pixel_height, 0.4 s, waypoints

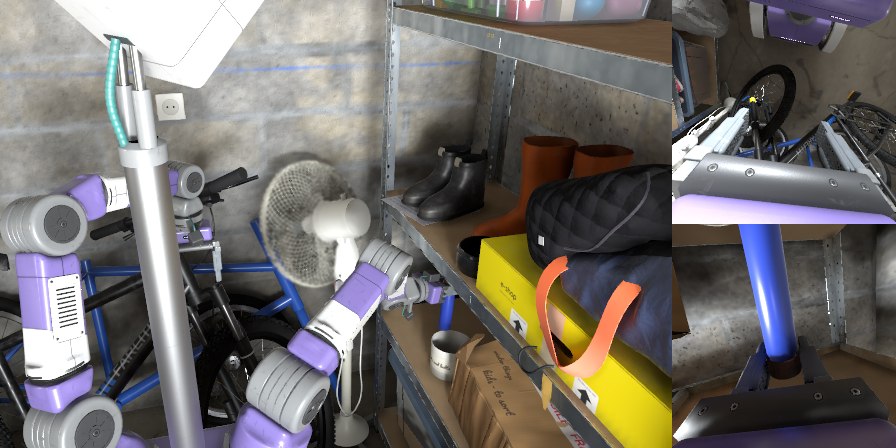R 326 811 1352, 83 19 52, -53 0 85, 40. L -308 615 1056, 0 100 0, -97 0 -25, 94. Camera 1074, 0 42 91, 100 0 0

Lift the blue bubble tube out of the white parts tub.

R436277238500489500495 L192276459
